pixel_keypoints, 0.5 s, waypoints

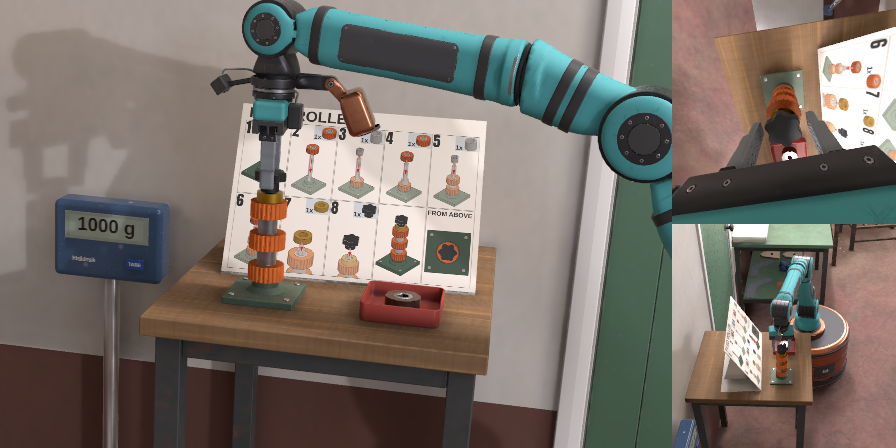R -101 -72 1644, -6 97 24, 6 -24 97, 60. Base. Camera 528, 6 -97 -24

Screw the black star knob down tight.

R437311500446437503421420497 B500500500
